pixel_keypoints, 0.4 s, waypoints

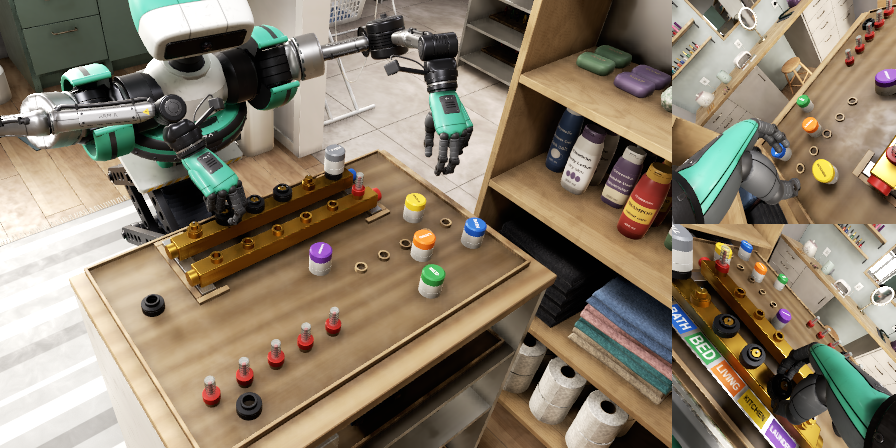R -219 -26 1168, -6 74 67, 82 42 -40, 32, tips 14 24 124, 24 71 125, 5 72 125, -10 42 56, -22 42 51. L 203 -130 1204, -7 75 66, -30 -64 70, 47, tips 15 -16 124, 24 -78 125, 6 -78 125, -10 -40 66, -21 -39 59. Base. Camera 1707, 6 -75 -66

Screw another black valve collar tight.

R387406501390470503390488497t503514497i499493499m500492498r500500500l501499501 L609326500590389502606419498t500500500i500500500m500499500r500500500l500500500 B500500500
